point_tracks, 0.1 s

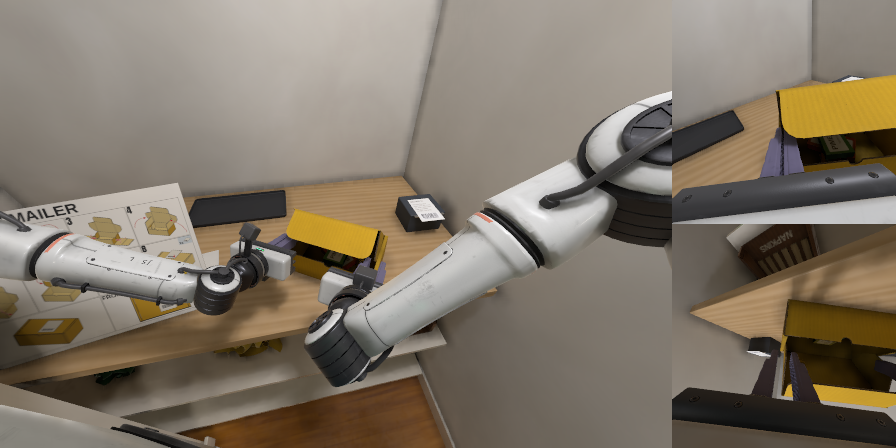R 85 94 495, 32 -17 93, -93 -25 27, 22. L -105 28 593, 33 -30 89, 94 22 -27, 2. Base. Head 14 41. Camera 1372, 0 -75 -66
0: (362.2, 289.5, 0.383)
1: (382.7, 268.3, 0.489)
2: (364.1, 262.5, 0.501)
10: (268.3, 252.7, 0.486)
11: (299.1, 234.6, 0.590)
12: (291.7, 232.7, 0.596)
base: (0.000, 0.000, 0.000)
head: (0.238, 0.719)

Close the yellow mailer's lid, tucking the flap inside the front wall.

0: (379.6, 290.9, 0.367)
1: (402.4, 270.3, 0.471)
2: (369.8, 261.6, 0.489)
10: (268.4, 252.9, 0.486)
11: (299.3, 234.6, 0.590)
12: (291.5, 232.6, 0.596)
